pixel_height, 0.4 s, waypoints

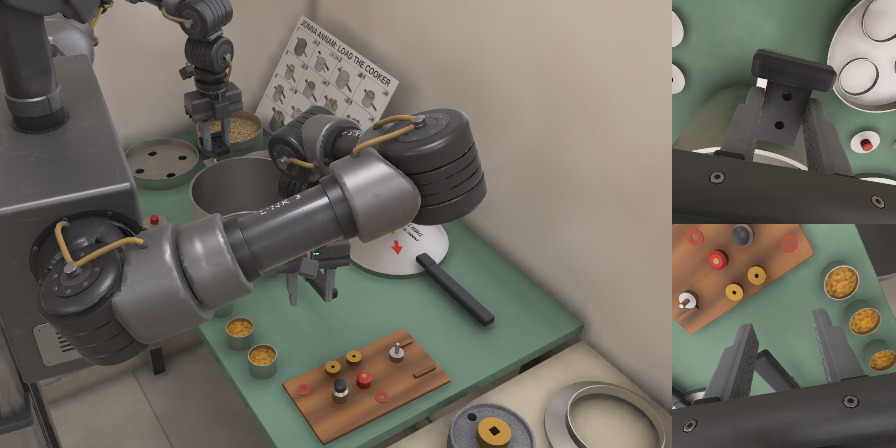R -13 791 815, 0 100 0, -98 0 -20, 44. L -228 825 1312, 0 100 0, 84 0 54, 31. Base. Camera 988, 2 62 78, 100 -3 0

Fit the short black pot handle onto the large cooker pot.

R310294197 L211148149500500500469 B500500500
